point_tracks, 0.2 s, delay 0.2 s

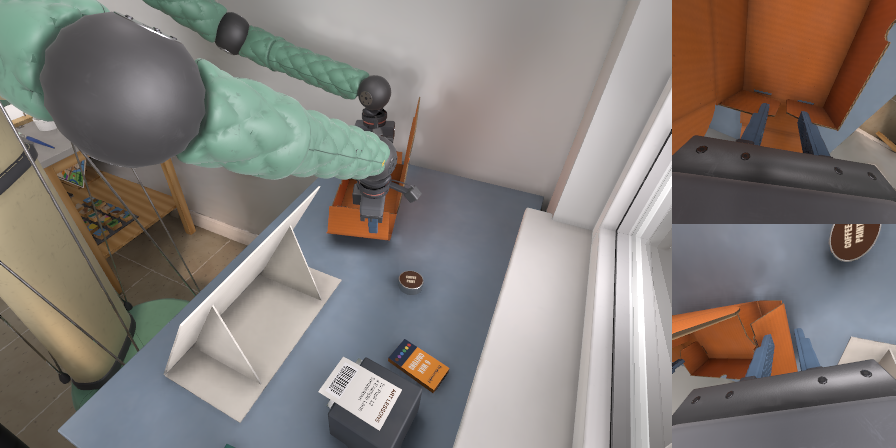R 90 -5 928, 8 59 81, -17 81 -57, 30. L 115 -190 1184, 6 76 64, -98 -9 20, 41. Base. Camera 700, -4 -77 -64
0: (373.1, 187.0, 0.832)
1: (374.5, 212.3, 0.943)
2: (372.0, 229.4, 0.914)
10: (373.5, 122.6, 1.107)
11: (363.4, 159.1, 1.190)
12: (383.8, 160.2, 1.178)
base: (0.000, 0.000, 0.000)

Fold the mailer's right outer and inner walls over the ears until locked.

0: (365.6, 167.3, 0.880)
1: (367.7, 193.3, 0.997)
2: (363.4, 217.8, 0.941)
10: (373.3, 125.8, 1.114)
11: (362.7, 161.9, 1.197)
12: (383.4, 163.2, 1.185)
